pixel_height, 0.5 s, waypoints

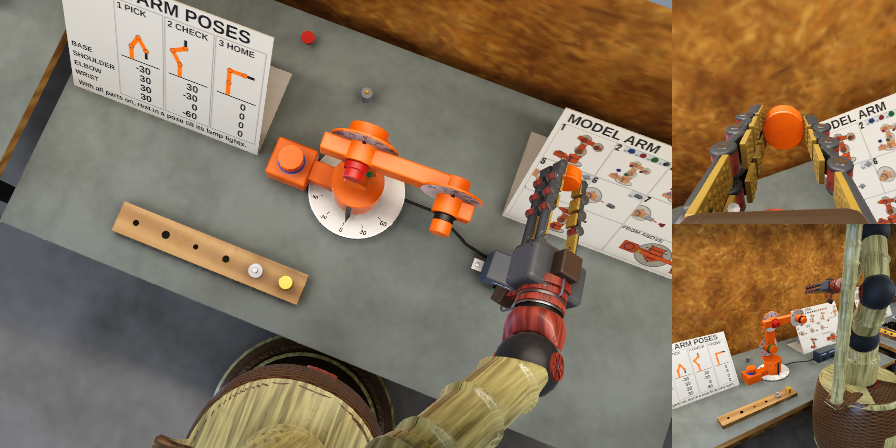R 327 976 222, 32 31 90, 84 35 -42, 37. Base. Camera 1417, 0 99 17, 100 0 0

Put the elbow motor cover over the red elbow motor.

R563185442500500500490 B471559500
